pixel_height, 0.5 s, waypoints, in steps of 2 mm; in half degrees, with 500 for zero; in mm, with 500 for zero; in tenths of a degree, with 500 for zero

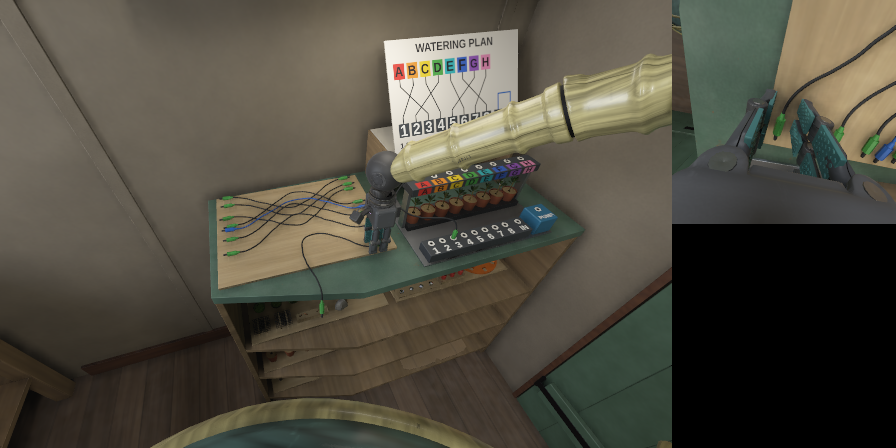R 109 610 557, 0 100 0, -25 0 97, 30. Base. Camera 1520, 0 70 72, 100 0 0

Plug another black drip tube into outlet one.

R375241453500500500470 B500500500
